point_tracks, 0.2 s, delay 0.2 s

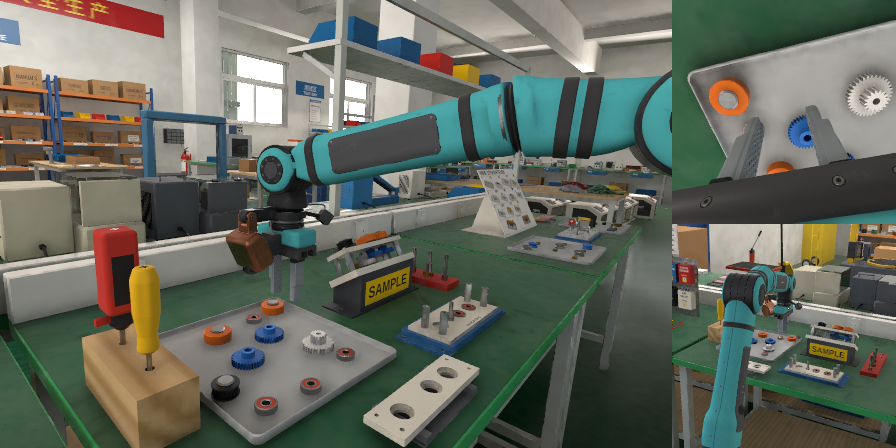R -94 123 747, -3 98 19, 74 15 -65, 44. Camera 340, 4 -98 -19
0: (285.4, 225.7, 0.725)
1: (273.7, 284.6, 0.768)
2: (296.3, 293.3, 0.726)

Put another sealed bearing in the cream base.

0: (252.7, 231.6, 0.735)
1: (242.6, 289.1, 0.778)
2: (263.2, 298.2, 0.737)
